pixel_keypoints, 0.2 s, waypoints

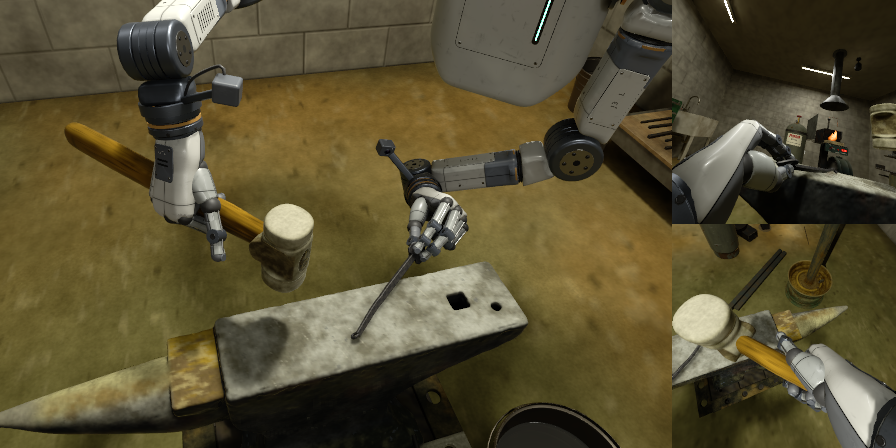R -135 -2 626, 43 43 79, -43 87 -24, 0, tips 64 96 78, 21 34 77, 5 31 63, -11 29 57, -27 32 62. L 122 38 711, -43 75 -50, -62 16 77, 0, tips 15 -40 124, 23 -53 125, 7 -53 125, -10 -43 56, -22 -41 51. Camera 539, 6 -70 -71

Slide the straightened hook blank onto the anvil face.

R327419497399482493391502493t500499501i500497489m500503494r499503493l500501497 L609447491573536498588536494t503483493i498509496m499508496r500500500l500500500
